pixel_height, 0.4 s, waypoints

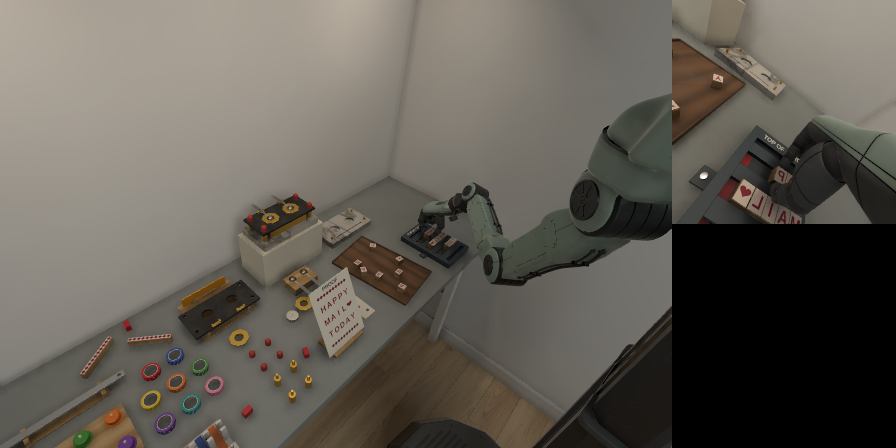R 415 888 1111, 1 100 1, -70 0 72, 14, tips 19 34 148, 20 79 150, 8 54 76, -13 51 68. Base. Camera 931, 3 62 79, 100 -5 0

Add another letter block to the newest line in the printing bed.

R429226071499500501501t500500500i500501500m500498509r500497511
